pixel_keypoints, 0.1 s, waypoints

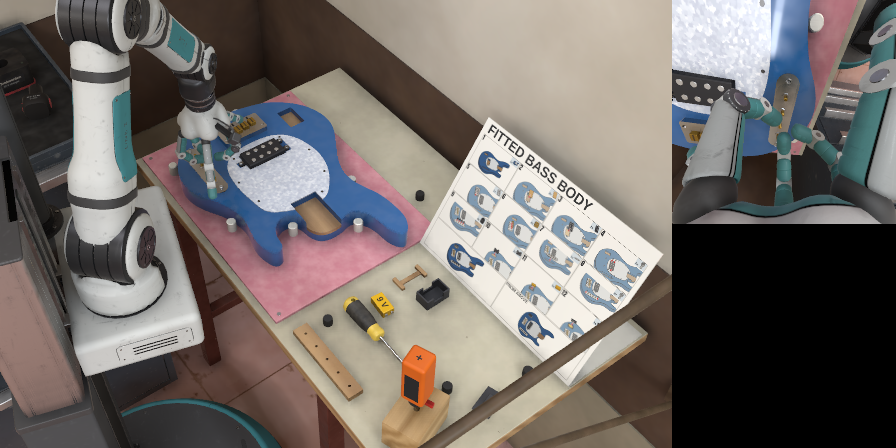R -261 -136 1812, 1 66 75, -99 -11 12, 18, tips 0 -17 132, 112 -36 129, 10 13 133, -10 14 133, -113 -36 129. Base. Camera 1354, -2 -67 -74

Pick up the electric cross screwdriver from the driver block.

R386358468403426469382421470t500500501i500500500m500499500r500499500l500500500 B500500500
